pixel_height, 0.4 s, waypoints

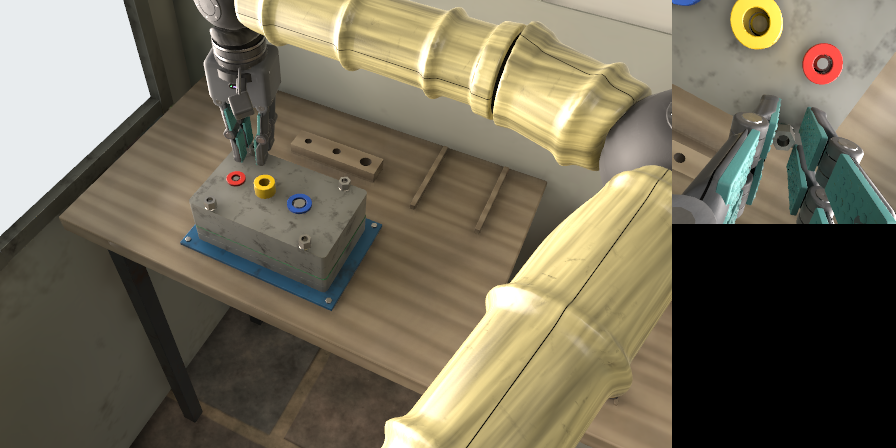R -111 602 637, 1 100 0, -98 1 22, 18. Camera 707, 0 77 63, 100 0 0

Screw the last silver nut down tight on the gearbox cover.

R253141105500478500482
